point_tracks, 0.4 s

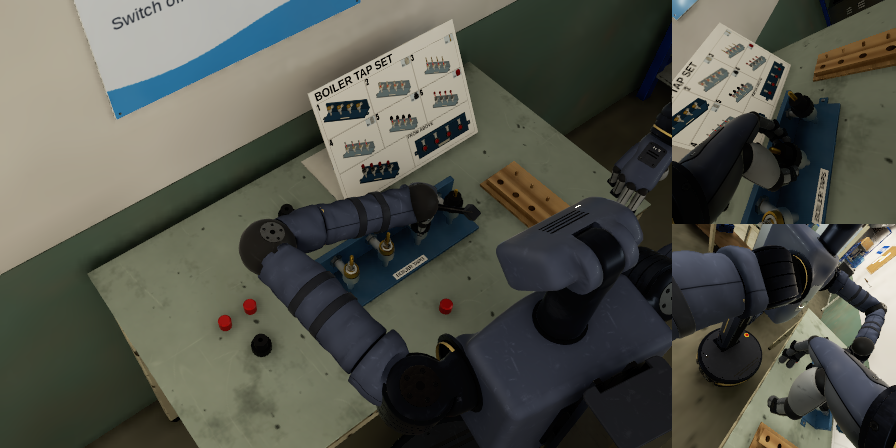R 550 -35 1318, -1 59 81, -70 57 -42, 53, tips 15 13 124, 24 81 125, 6 81 125, -10 40 66, -22 39 60. L 184 -6 1522, -2 58 81, -19 80 -57, 35, tips 16 -21 124, 24 -71 126, 6 -71 125, -10 -41 57, -22 -41 52. Base. Camera 2139, 0 -58 -81
0: (654.2, 161.8, 1.221)
1: (640.6, 193.2, 1.333)
2: (619.8, 215.3, 1.302)
3: (0.015, 0.013, 0.124)
4: (0.024, 0.081, 0.125)
5: (0.006, 0.081, 0.125)
6: (-0.010, 0.040, 0.066)
7: (-0.022, 0.039, 0.060)
10: (427.5, 185.4, 1.425)
11: (419.1, 230.4, 1.507)
12: (422.2, 210.3, 1.538)
13: (0.016, -0.021, 0.124)
14: (0.024, -0.071, 0.126)
15: (0.006, -0.071, 0.125)
16: (-0.010, -0.041, 0.057)
17: (-0.022, -0.041, 0.052)
base: (0.000, 0.000, 0.000)

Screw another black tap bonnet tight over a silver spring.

0: (654.0, 161.9, 1.220)
1: (640.5, 193.2, 1.333)
2: (619.6, 215.5, 1.302)
7: (-0.021, 0.039, 0.060)
10: (425.9, 185.8, 1.426)
11: (413.4, 225.7, 1.515)
12: (426.0, 215.5, 1.531)
13: (0.016, -0.047, 0.117)
14: (0.022, -0.057, 0.122)
15: (0.006, -0.059, 0.122)
16: (-0.010, -0.042, 0.056)
17: (-0.021, -0.041, 0.052)
